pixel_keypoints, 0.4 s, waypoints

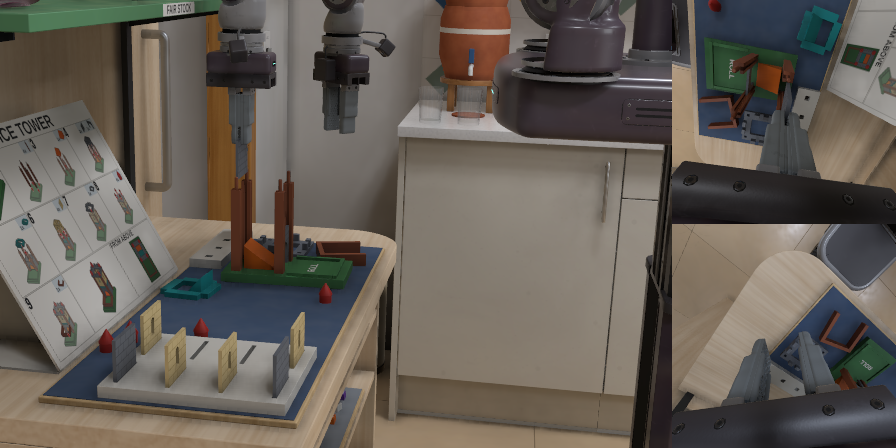R 6 -172 1728, -3 97 25, 63 21 -75, 32. L -141 -133 1493, -2 97 25, -99 -6 14, 3. Base. Camera 467, 2 -97 -25

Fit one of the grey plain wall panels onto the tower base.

R505246500 L405256502399377501412378502 B500500500
